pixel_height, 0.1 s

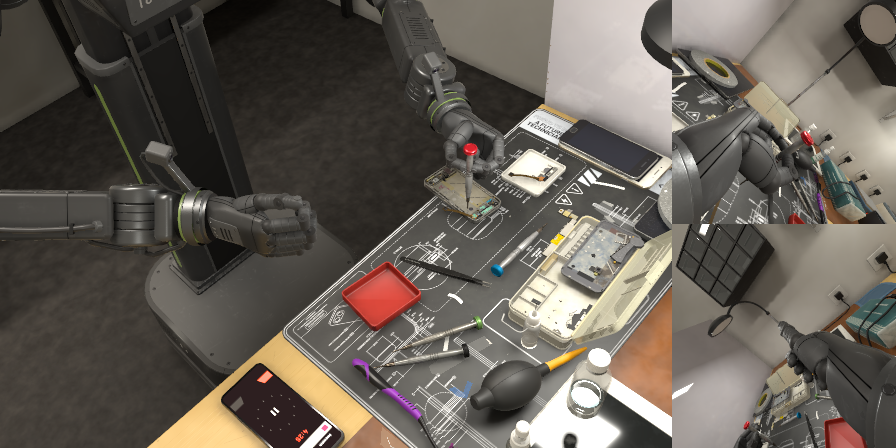R -87 533 514, 87 0 48, 48 0 -87, 0, tips 54 81 67, 19 49 74, 4 50 78, -10 47 74, -25 43 64. L 108 644 634, -31 3 -95, -95 -9 31, 0, tips 15 -27 90, 16 -43 91, 6 -37 53, -9 -35 47, -18 -35 43. Base. Camera 763, -8 75 66, 99 11 0

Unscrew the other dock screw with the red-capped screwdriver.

R328182231t500500500i500501502m500501502r500501502l500501501 L470173119500500500501t501494498i501507496r500500500l501501501 B500500500
